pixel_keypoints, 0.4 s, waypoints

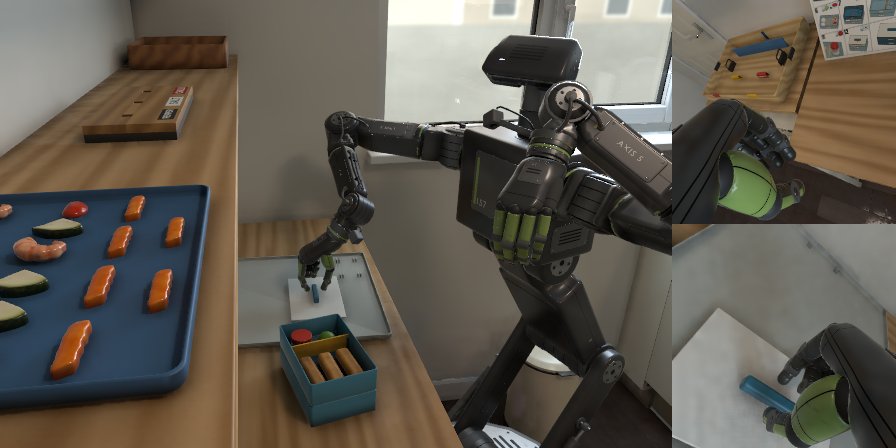R -51 154 1397, 0 92 40, -99 5 -12, 13, tips 15 27 124, 15 67 125, 6 43 74, -10 40 66, -22 39 60. L 260 38 837, 1 92 40, 62 -32 72, 18, tips 15 -30 125, 21 -63 125, 5 -63 125, -12 -63 122, -27 -66 109. Base. Camera 740, 0 -92 -40

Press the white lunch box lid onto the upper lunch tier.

R478532504484596503474598504t500500500i500500500m500500500r500500500l500500500 L683422500678530500668544500t500500500r500500500l500500500
